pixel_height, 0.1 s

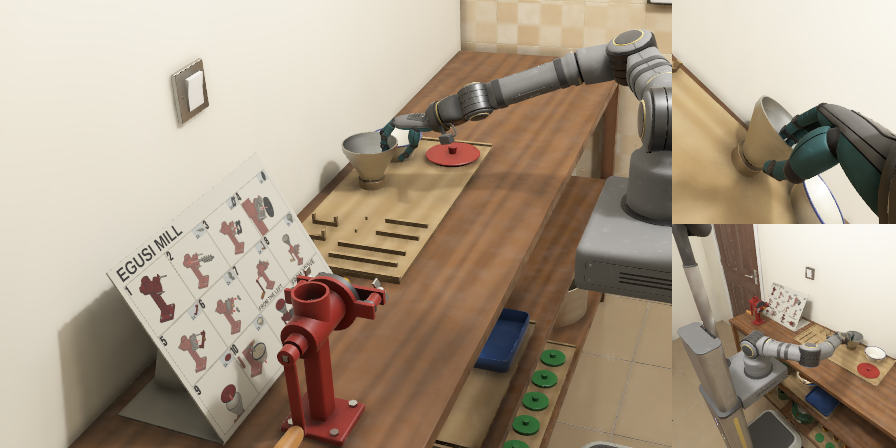R 62 814 1824, -39 91 17, -82 -43 37, 25, tips 12 21 105, 18 58 106, 4 59 106. Base. Camera 909, -4 47 88, 100 8 0

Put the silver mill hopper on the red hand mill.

R393151095500500500489t500506500i500495500m500494500 B500500500
